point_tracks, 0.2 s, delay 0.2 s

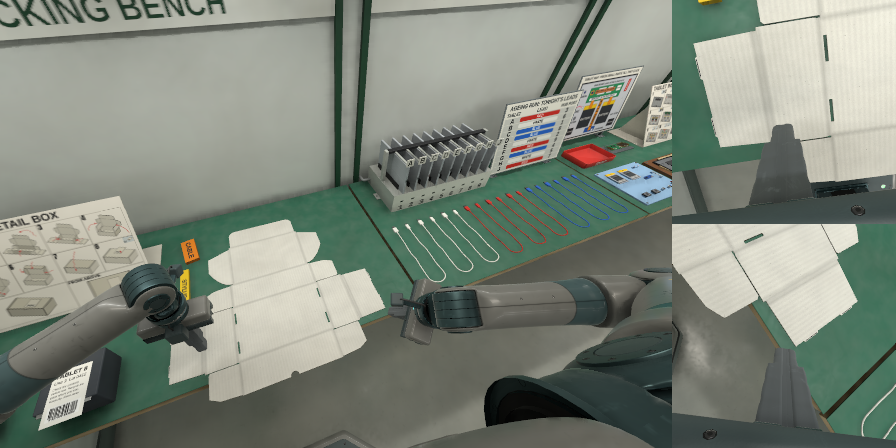R 153 233 723, -23 32 92, 35 -85 38, 0. L -329 294 670, 0 70 72, 94 -24 24, 0. Base. Camera 772, 0 -69 -72
0: (415.8, 310.1, 0.613)
1: (392.1, 315.0, 0.719)
2: (394.1, 307.5, 0.727)
10: (180.5, 322.1, 0.583)
11: (204.5, 342.1, 0.672)
12: (195.9, 345.0, 0.667)
base: (0.000, 0.000, 0.000)

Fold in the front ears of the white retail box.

0: (380.4, 295.2, 0.648)
1: (369.4, 314.4, 0.740)
2: (375.4, 310.6, 0.747)
10: (174.6, 350.1, 0.573)
11: (199.8, 366.9, 0.661)
12: (190.9, 369.9, 0.657)
